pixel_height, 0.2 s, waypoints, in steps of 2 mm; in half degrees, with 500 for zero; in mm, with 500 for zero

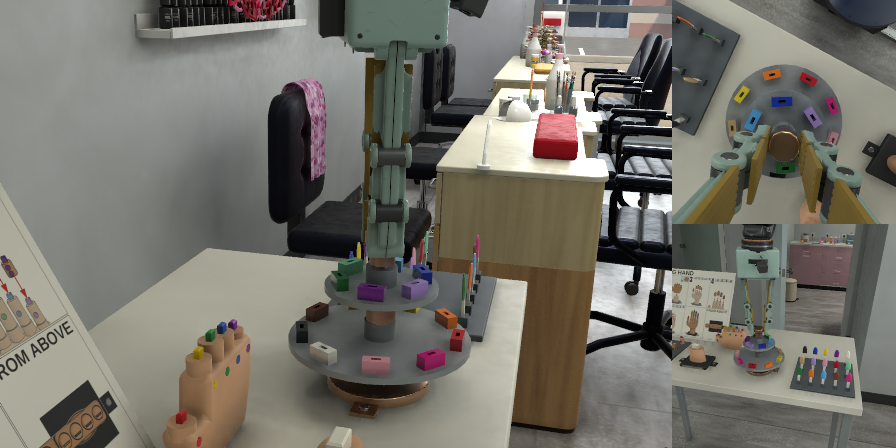R 46 202 700, 0 100 0, 7 0 -100, 32. Camera 1215, 0 28 96, 100 -2 0

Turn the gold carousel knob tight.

R382222507500532500468
